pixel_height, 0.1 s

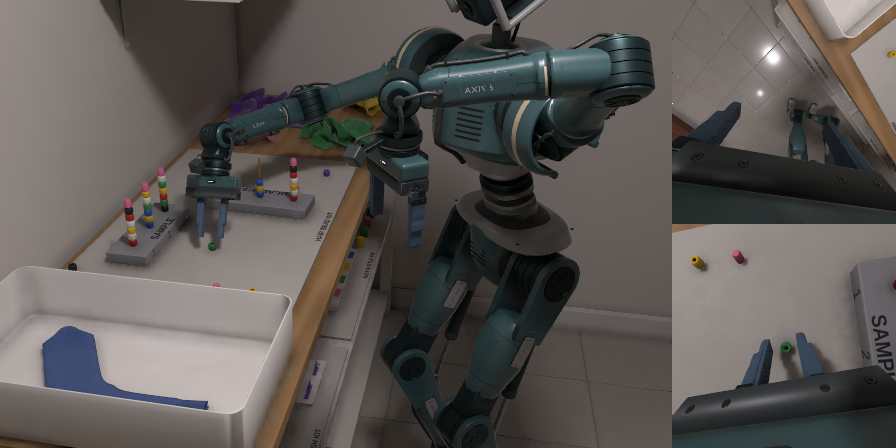R -265 752 1423, -5 86 -50, -100 -1 10, 33. L 95 528 1034, 0 100 0, -41 0 91, 110. Base. Camera 805, 0 46 89, 100 -1 0

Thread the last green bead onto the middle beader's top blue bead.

R210233049
